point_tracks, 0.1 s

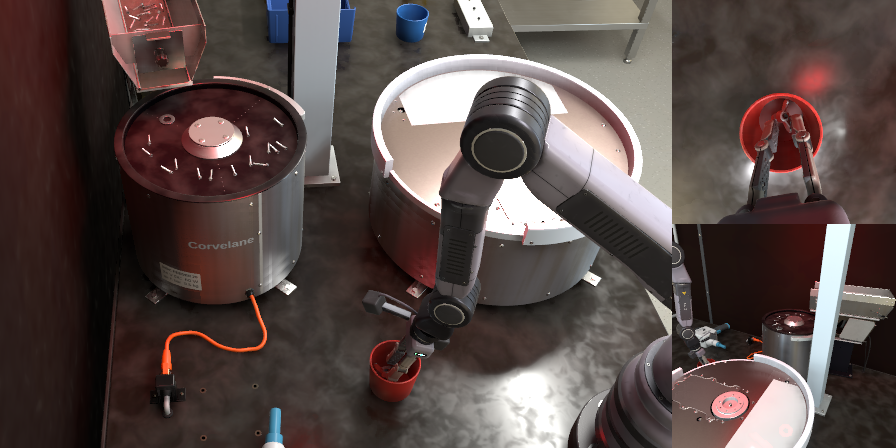R 88 209 1143, -33 58 75, 3 -79 62, 15. Camera 1017, 6 -69 -73
0: (427.9, 325.3, 1.053)
1: (394.4, 374.4, 1.132)
2: (394.0, 353.2, 1.154)

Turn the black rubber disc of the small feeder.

0: (429.3, 319.7, 1.044)
1: (395.4, 369.5, 1.123)
2: (395.0, 348.3, 1.145)
